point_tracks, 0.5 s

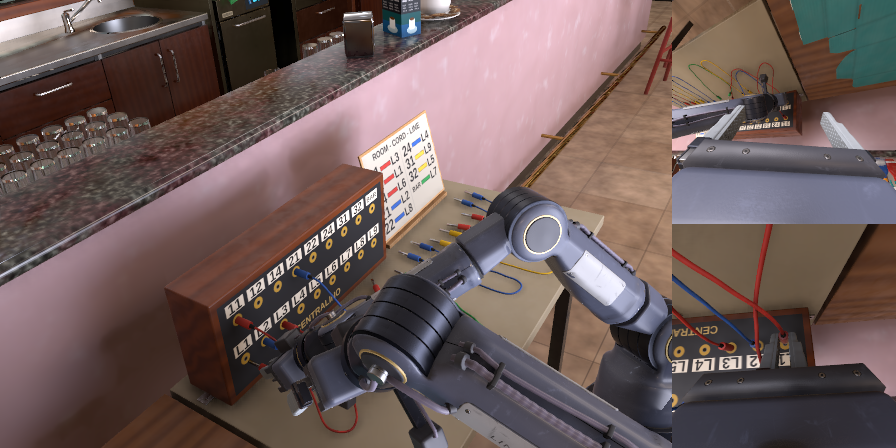R -111 250 1056, -57 36 74, -58 46 -67, 13. L 10 179 685, -21 42 88, -89 30 -35, 110. Base. Camera 832, -8 -85 -51
0: (308.4, 353.5, 0.968)
1: (277.0, 361.6, 1.067)
2: (264.8, 373.3, 1.045)
10: (371.5, 357.6, 0.580)
11: (290.9, 405.2, 0.663)
12: (393.1, 360.2, 0.708)
base: (0.000, 0.000, 0.000)

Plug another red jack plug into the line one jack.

0: (305.8, 351.3, 0.970)
1: (272.4, 361.7, 1.066)
2: (264.7, 369.0, 1.052)
10: (371.6, 357.5, 0.580)
11: (291.0, 405.1, 0.663)
12: (393.2, 360.1, 0.708)
